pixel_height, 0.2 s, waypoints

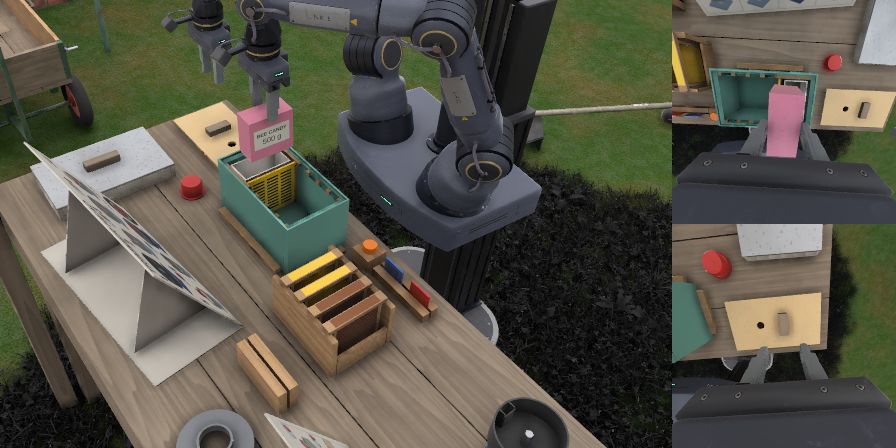R -243 866 1345, 0 100 0, -61 0 79, 45. L -103 773 1083, 0 100 0, -58 0 82, 46. Base. Camera 1049, 3 71 71, 100 -4 0

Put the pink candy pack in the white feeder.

R212071182 L258109254500495500494 B500500500
